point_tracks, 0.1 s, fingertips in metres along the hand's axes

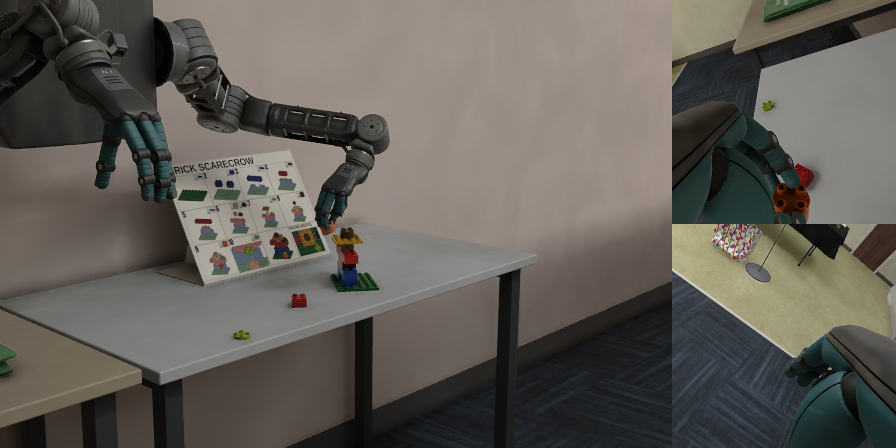R -236 -46 1074, 0 98 20, 77 13 -62, 96, tips 15 -12 123, 21 106 124, 4 106 125, -13 107 122. L -17 -5 2035, -21 93 29, 46 -17 87, 21, tips 15 -29 124, 24 -62 125, 6 -67 125, -10 -43 56. Base. Camera 1308, 0 -98 -20
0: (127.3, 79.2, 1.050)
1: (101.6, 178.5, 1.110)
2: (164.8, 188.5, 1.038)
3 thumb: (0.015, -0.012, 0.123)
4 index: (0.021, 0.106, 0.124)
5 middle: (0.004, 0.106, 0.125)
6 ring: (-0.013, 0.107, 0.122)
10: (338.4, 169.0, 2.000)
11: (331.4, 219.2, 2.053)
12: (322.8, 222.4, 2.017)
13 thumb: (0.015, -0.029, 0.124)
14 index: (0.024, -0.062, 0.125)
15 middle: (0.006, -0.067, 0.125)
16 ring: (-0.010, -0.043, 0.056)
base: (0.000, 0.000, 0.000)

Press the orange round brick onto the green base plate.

0: (127.5, 79.3, 1.050)
1: (101.8, 178.7, 1.110)
2: (165.0, 188.7, 1.038)
10: (359.0, 164.0, 2.034)
11: (348.7, 214.2, 2.078)
12: (345.2, 216.3, 2.054)
13 thumb: (0.017, -0.050, 0.117)
14 index: (0.022, -0.053, 0.122)
15 middle: (0.006, -0.054, 0.120)
16 ring: (-0.010, -0.043, 0.055)
